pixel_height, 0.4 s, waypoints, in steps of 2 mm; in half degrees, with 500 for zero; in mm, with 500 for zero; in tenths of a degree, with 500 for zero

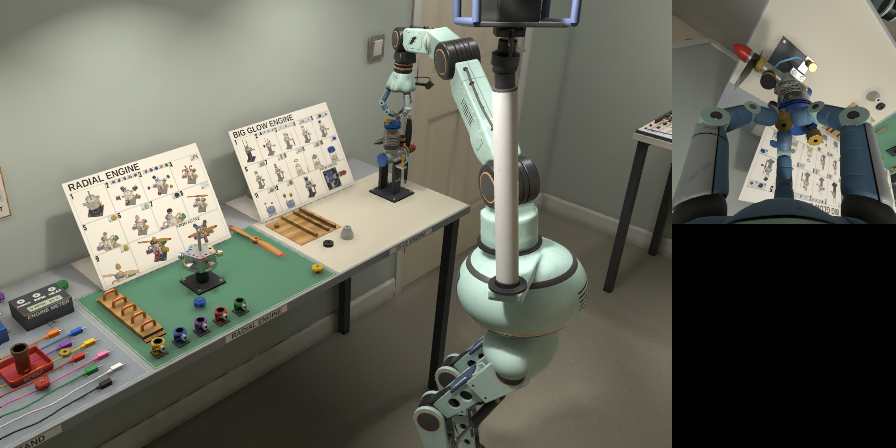R 216 801 2209, -5 100 -4, -62 -6 -78, 17, tips 0 -16 133, 15 8 132, -15 9 133. Base. Camera 1871, 1 48 88, 100 -2 0

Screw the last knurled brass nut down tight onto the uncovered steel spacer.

R397116535498553498483t500517486i478487480m523486477 B500500500
